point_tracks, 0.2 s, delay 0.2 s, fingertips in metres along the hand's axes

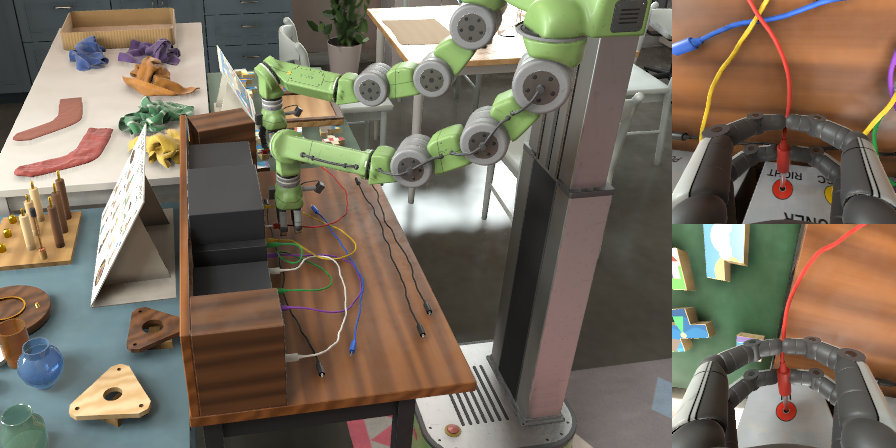R -184 -211 2168, 0 85 53, 41 48 -77, 0, tips 18 -7 130, 18 5 130, -18 11 129, -18 -13 129. L -122 12 1865, -3 77 63, 18 63 -76, 0, tips 19 8 130, 18 -5 131, -18 -12 129, -18 12 129. Base. Camera 1022, 1 -85 -53
0: (271.9, 115.4, 2.105)
1: (272.4, 151.3, 2.176)
2: (274.7, 154.0, 2.160)
3 thumb: (0.018, -0.007, 0.130)
4 index: (0.018, 0.005, 0.130)
5 middle: (-0.018, 0.011, 0.129)
6 ring: (-0.018, -0.013, 0.129)
10: (287.4, 190.2, 1.789)
11: (288.3, 230.0, 1.858)
12: (287.3, 225.1, 1.873)
13 thumb: (0.019, 0.008, 0.130)
14 index: (0.018, -0.005, 0.131)
15 middle: (-0.018, -0.012, 0.129)
16 ring: (-0.018, 0.012, 0.129)
base: (0.000, 0.000, 0.000)

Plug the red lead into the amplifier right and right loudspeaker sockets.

0: (268.7, 115.7, 2.101)
1: (269.3, 151.6, 2.172)
2: (271.6, 154.3, 2.156)
3 thumb: (0.018, 0.008, 0.119)
4 index: (0.018, -0.018, 0.112)
5 middle: (-0.018, -0.010, 0.115)
6 ring: (-0.018, 0.010, 0.114)
10: (283.5, 190.2, 1.788)
11: (284.5, 230.1, 1.856)
12: (283.6, 225.1, 1.871)
13 thumb: (0.018, -0.007, 0.119)
14 index: (0.018, 0.018, 0.112)
15 middle: (-0.018, 0.010, 0.114)
16 ring: (-0.018, -0.009, 0.116)
